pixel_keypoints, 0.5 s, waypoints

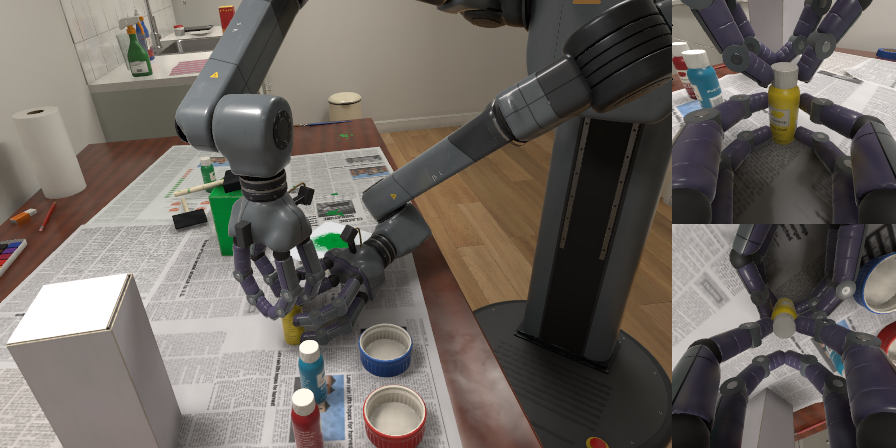R -84 114 703, 5 87 49, 83 23 -50, 19, tips 22 -19 175, 22 20 175, -22 7 175, -22 -6 175. L -63 153 751, -72 53 -45, -66 -33 67, 26, tips 22 22 175, 22 -23 175, -22 -22 175, -22 21 175. Camera 536, -7 -87 -49

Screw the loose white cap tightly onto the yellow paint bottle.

R430508507435606505443617508t501521491i500471487m500472484r500530483 L512575499454634492465648505t500480492i500530486m500527488r500474489
